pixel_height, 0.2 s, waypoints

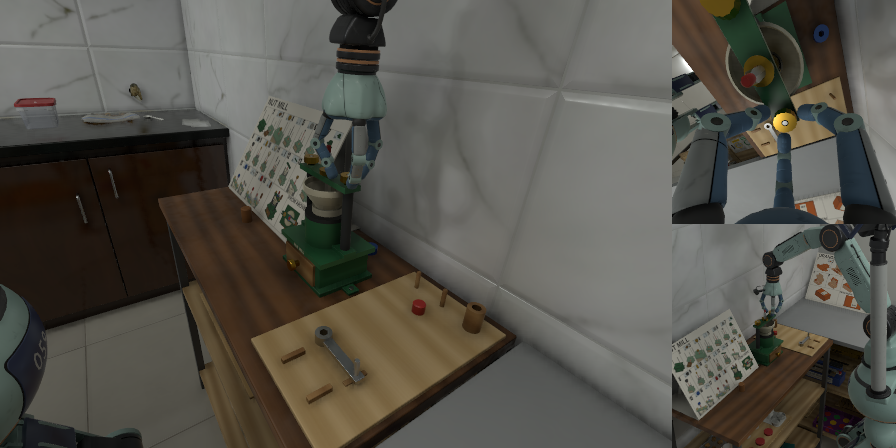R 27 175 525, -2 100 3, 94 3 -35, 36, tips 0 -26 146, 23 13 147, -22 13 147. Base. Camera 394, 2 45 89, 100 -4 0

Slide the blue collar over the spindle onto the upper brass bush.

R348170223500500500501t500500500i500500500m500501500
